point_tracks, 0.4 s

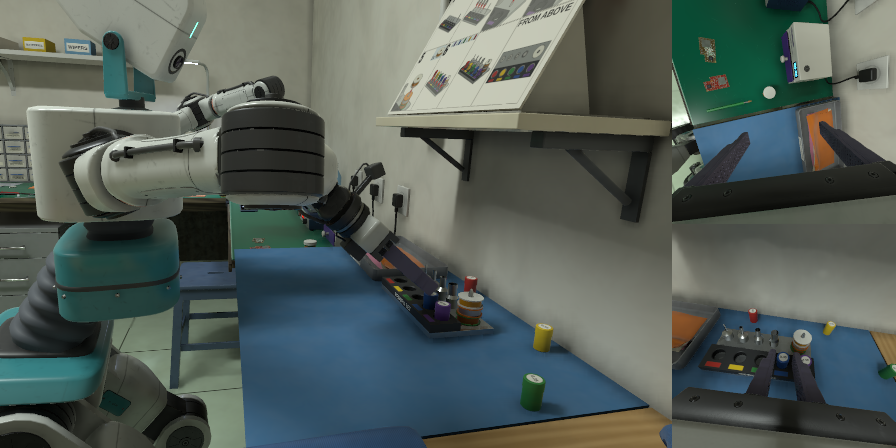R 151 100 758, 72 62 32, 24 22 -95, 31. L -82 -97 1161, 33 90 29, 92 -37 13, 128. Base. Camera 326, 4 -98 -21
0: (374.5, 238.6, 0.720)
1: (416.5, 275.9, 0.782)
2: (429.0, 286.0, 0.734)
10: (287.9, 142.7, 1.126)
11: (329.9, 176.0, 1.170)
12: (277.8, 196.3, 1.151)
base: (0.000, 0.000, 0.000)

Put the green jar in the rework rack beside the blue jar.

0: (370.6, 232.6, 0.716)
1: (413.1, 270.6, 0.779)
2: (425.4, 280.4, 0.731)
10: (287.8, 142.6, 1.126)
11: (329.8, 175.9, 1.170)
12: (277.7, 196.2, 1.150)
